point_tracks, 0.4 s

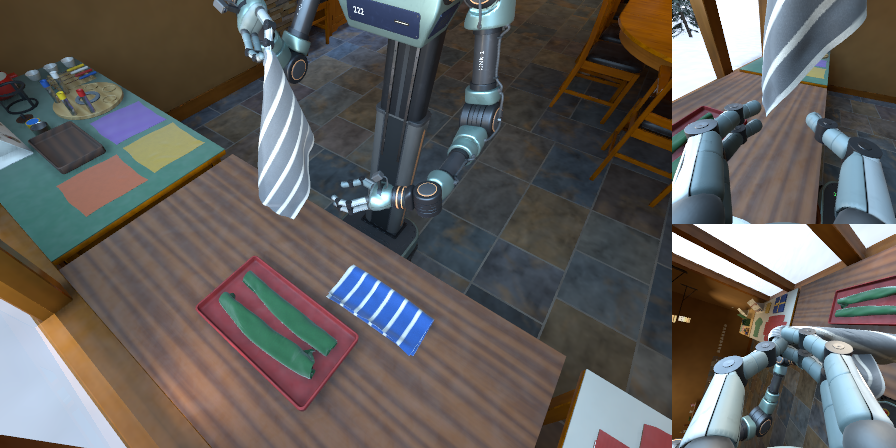R -150 -369 724, 36 90 -24, -58 42 70, 0, tips 0 -5 143, 12 5 145, -12 4 145. L 17 -87 927, -91 -11 40, 35 -74 58, 49, tips 0 34 146, 12 -33 147, -12 -33 147. Base. Camera 1724, 0 -62 -78
0: (249.6, 12.0, 0.753)
1: (268.1, 49.7, 0.717)
2: (264.1, 56.9, 0.731)
3: (0.000, -0.005, 0.143)
4: (0.012, 0.005, 0.145)
5: (-0.012, 0.004, 0.145)
10: (382.7, 195.0, 0.878)
11: (345.2, 183.5, 0.947)
12: (336.8, 200.5, 0.907)
13: (0.000, 0.034, 0.146)
14: (0.012, -0.033, 0.147)
15: (-0.012, -0.033, 0.147)
base: (0.000, 0.000, 0.000)

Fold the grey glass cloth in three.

0: (249.0, 11.0, 0.751)
1: (269.3, 49.1, 0.718)
2: (263.1, 55.3, 0.727)
3: (0.000, 0.010, 0.134)
4: (0.012, -0.007, 0.139)
5: (-0.012, -0.008, 0.139)
10: (382.8, 195.0, 0.878)
11: (345.2, 183.5, 0.947)
12: (336.9, 200.5, 0.906)
15: (-0.012, -0.032, 0.147)
